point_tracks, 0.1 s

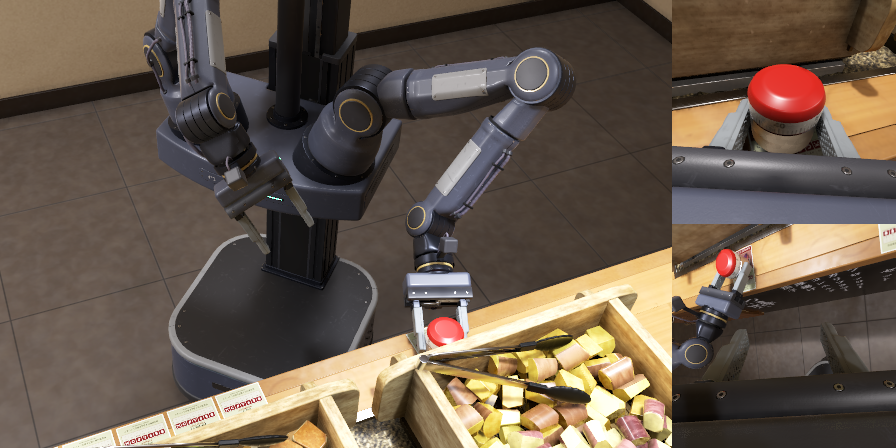R -80 12 1333, 50 77 40, -85 53 3, 71. L 178 201 1412, 5 90 -42, -100 1 -10, 61. Camera 1135, 7 -72 -69
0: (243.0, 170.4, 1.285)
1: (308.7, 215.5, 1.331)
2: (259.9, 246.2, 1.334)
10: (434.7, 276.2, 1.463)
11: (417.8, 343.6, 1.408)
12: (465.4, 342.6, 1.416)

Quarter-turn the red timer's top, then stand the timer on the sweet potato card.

0: (242.9, 170.1, 1.285)
1: (308.5, 215.2, 1.331)
2: (259.8, 245.9, 1.334)
10: (433.3, 277.5, 1.466)
11: (421.3, 344.8, 1.412)
12: (459.7, 343.8, 1.418)
